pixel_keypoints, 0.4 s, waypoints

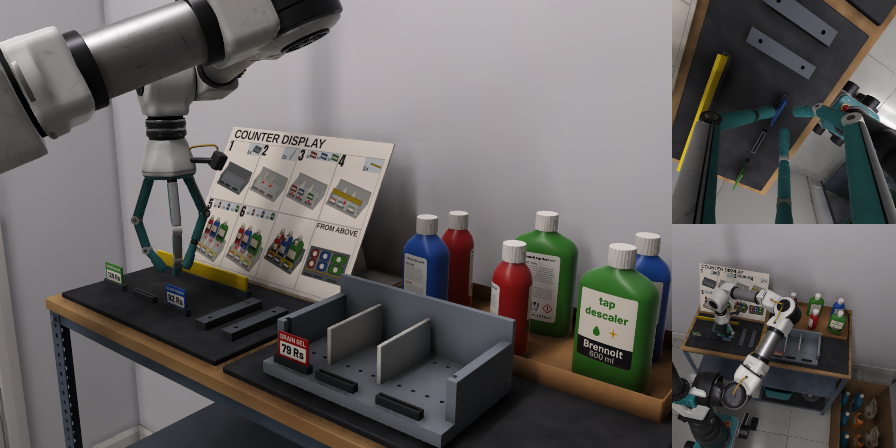R -255 66 1074, 1 97 24, -65 19 -74, 28, tips 0 -21 199, 18 10 200, -18 11 200. Base. Camera 1232, 0 -97 -26

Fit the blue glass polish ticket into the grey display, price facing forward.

R333468511351570513324583510t500501500i499499500m501499500 B500500500
